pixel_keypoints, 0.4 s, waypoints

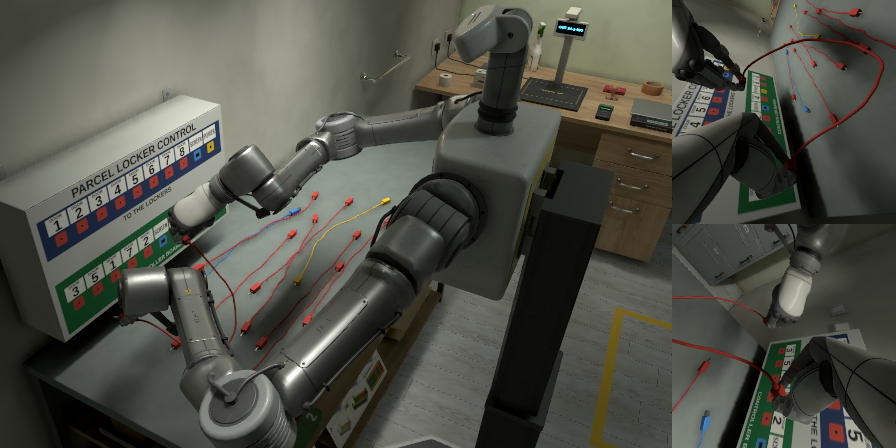R -328 29 1280, -42 43 80, -72 38 -58, 3, tips 16 37 134, 18 63 135, 7 49 68, -11 46 60. L -417 185 1187, -61 60 52, -16 54 -82, 2, tips 16 -38 134, 18 -64 135, 7 -49 67, -11 -46 61. Base. Camera 1028, 3 -83 -56

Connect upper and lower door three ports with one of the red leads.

R337466456319506449313511450t502516495i502484494m500500500r500499500 L303591491278634506283627501t502483494i502515494m500500500r500500500 B500500500
